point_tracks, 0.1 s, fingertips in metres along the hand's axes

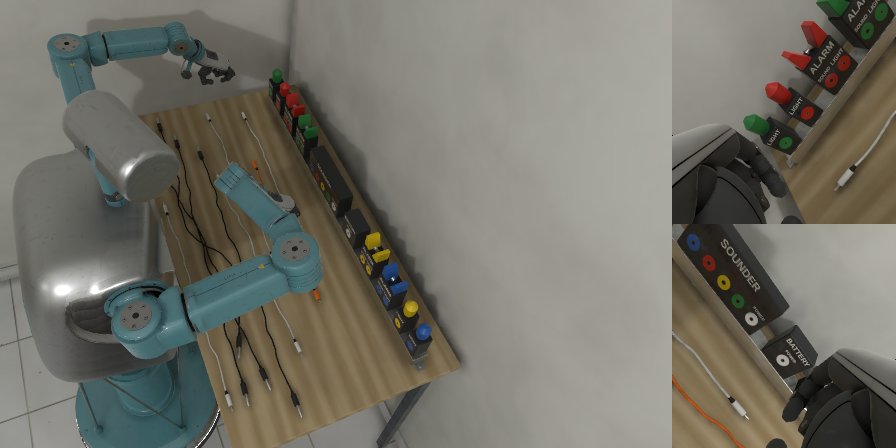R -143 12 1401, -3 74 67, 91 -26 32, 10, tips 18 30 106, 18 65 108, 6 44 74. L -371 -439 1703, -19 42 89, -91 25 -32, 11, tips 18 -29 106, 18 -65 108, 6 -44 74. Base. Camera 1295, 11 -59 -80
0: (277.0, 191.3, 1.320)
1: (273.6, 229.3, 1.396)
2: (284.6, 226.2, 1.406)
3 thumb: (0.018, 0.030, 0.106)
4 index: (0.018, 0.065, 0.108)
5 middle: (0.006, 0.044, 0.074)
10: (215.6, 55.0, 1.596)
11: (210.8, 82.6, 1.698)
12: (220.5, 80.9, 1.708)
13 thumb: (0.018, -0.029, 0.106)
14 index: (0.018, -0.065, 0.108)
15 middle: (0.006, -0.044, 0.074)
base: (0.000, 0.000, 0.000)

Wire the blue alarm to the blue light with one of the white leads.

0: (276.8, 191.3, 1.320)
1: (273.4, 229.3, 1.396)
2: (284.6, 226.2, 1.406)
4 index: (0.018, 0.066, 0.107)
10: (215.5, 55.0, 1.596)
11: (210.6, 82.6, 1.697)
12: (220.4, 80.9, 1.707)
base: (0.048, -0.012, 0.016)
